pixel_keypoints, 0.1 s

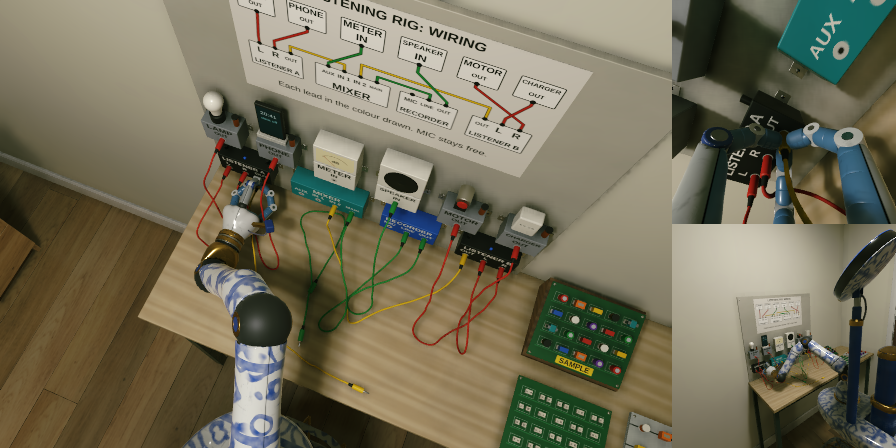R -176 -99 1304, 36 -84 41, -4 42 91, 7, tips 0 -11 131, 10 6 131, -10 6 131. Base. Camera 1282, 1 -38 -93

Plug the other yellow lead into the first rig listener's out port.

R403497502425429504426436499t500514490i481488483m521488482
